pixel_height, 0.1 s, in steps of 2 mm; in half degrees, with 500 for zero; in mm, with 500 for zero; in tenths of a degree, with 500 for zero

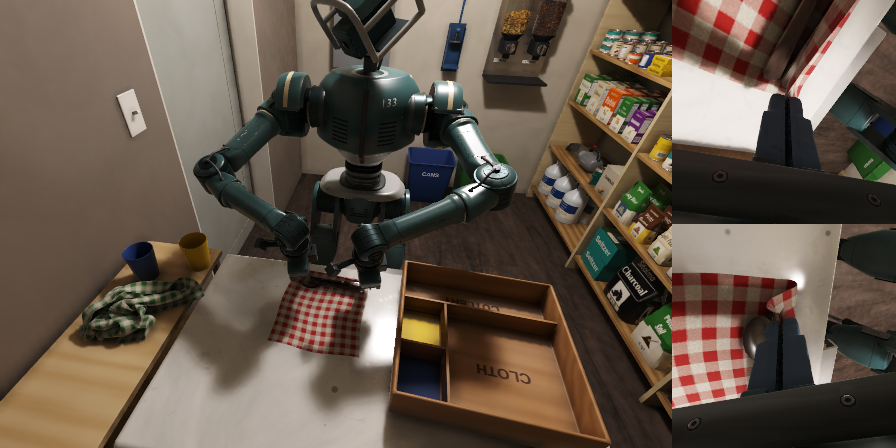R -75 638 630, 5 92 38, -11 -37 92, 2. L 89 638 601, 6 92 38, -12 -37 92, 2. Base. Camera 1535, 1 61 79, 100 -2 0

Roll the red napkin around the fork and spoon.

R300277442512500499498 L364286442512500498499
